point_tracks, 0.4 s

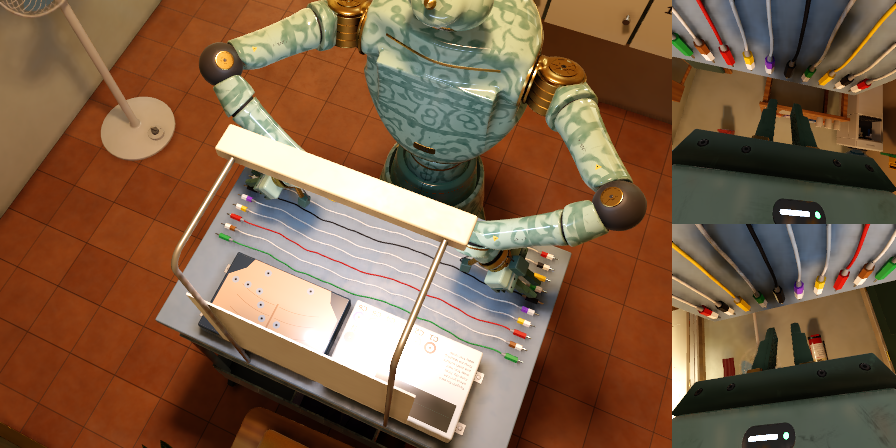R -204 -116 1563, -64 1 77, -42 83 -36, 20. L 439 142 1404, 72 54 44, 42 -84 34, 20. Base. Camera 1429, -5 -42 -91
0: (280.6, 173.3, 1.471)
1: (256.8, 170.2, 1.570)
2: (249.2, 183.2, 1.556)
10: (498.5, 259.0, 1.352)
11: (533.9, 278.5, 1.411)
12: (528.3, 294.3, 1.397)
base: (0.000, 0.000, 0.000)

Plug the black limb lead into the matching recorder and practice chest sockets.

0: (280.4, 181.2, 1.510)
1: (257.1, 177.7, 1.609)
2: (249.8, 190.5, 1.595)
10: (498.0, 267.8, 1.389)
11: (532.4, 286.6, 1.449)
12: (526.9, 302.0, 1.435)
